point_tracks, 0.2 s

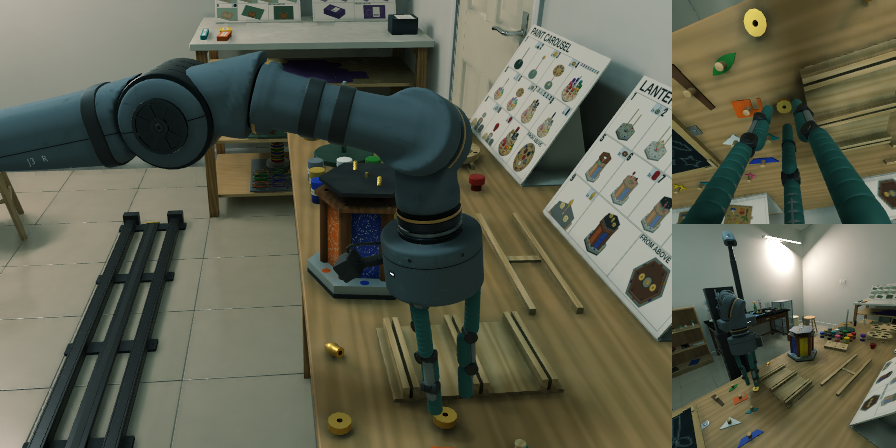R 120 183 749, 13 90 43, -51 -31 81, 34. Base. Camera 1360, 0 -90 -43
0: (434.7, 295.4, 0.698)
1: (457.8, 399.1, 0.728)
2: (427.2, 374.8, 0.771)
base: (0.000, 0.000, 0.000)

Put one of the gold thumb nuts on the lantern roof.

0: (434.6, 295.0, 0.699)
1: (457.7, 398.6, 0.728)
2: (427.3, 374.4, 0.772)
